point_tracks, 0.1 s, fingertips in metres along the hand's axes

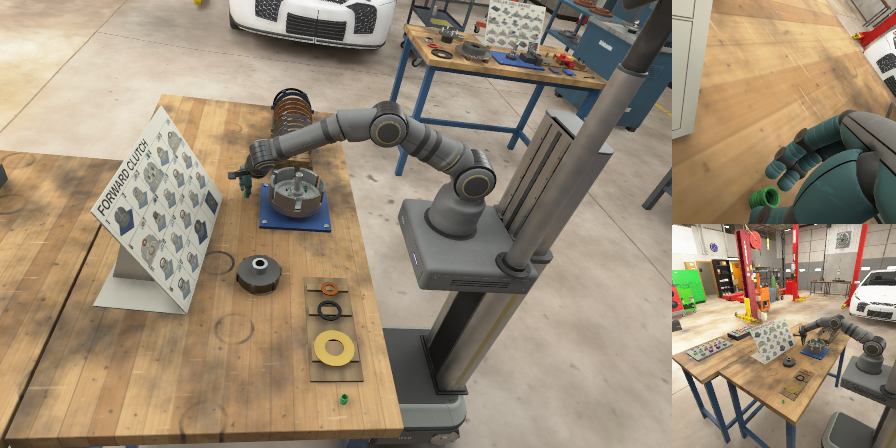R -261 -97 1274, -17 76 63, -35 -65 68, 22, tips 13 22 104, 20 56 105, 6 57 106. Base. Camera 1660, 17 -76 -63
0: (247.2, 154.4, 1.199)
1: (246.8, 193.9, 1.260)
2: (243.8, 185.4, 1.288)
3 thumb: (0.013, 0.022, 0.104)
4 index: (0.020, 0.056, 0.105)
5 middle: (0.006, 0.057, 0.106)
base: (0.000, 0.000, 0.000)

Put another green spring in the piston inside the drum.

0: (247.0, 155.9, 1.202)
1: (246.6, 195.3, 1.263)
2: (243.6, 186.8, 1.291)
4 index: (0.020, 0.057, 0.105)
5 middle: (0.006, 0.058, 0.106)
